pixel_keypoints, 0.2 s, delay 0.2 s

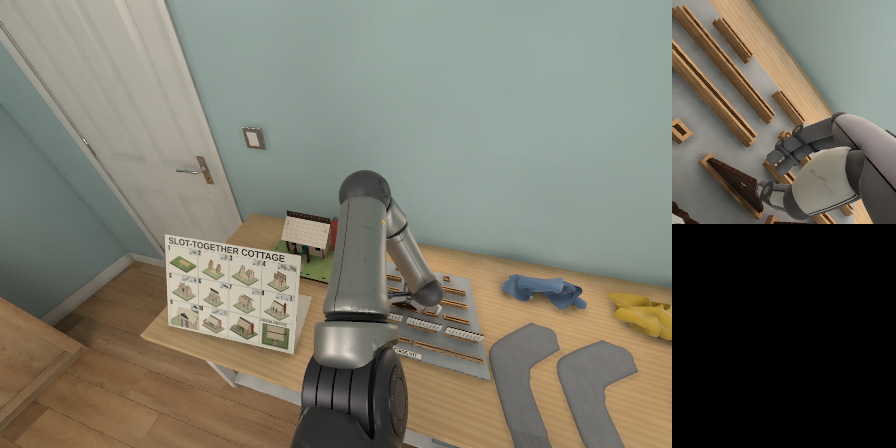R 229 230 714, 0 76 64, 27 -62 74, 15, tips 13 25 104, 20 53 105, 5 53 105, -8 34 56. Base. Head -75 40. Camera 714, 0 -76 -64

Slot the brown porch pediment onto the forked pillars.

R577581529568619531568609521t500504500i500496500m500495500r500500500 B500500500 E501500
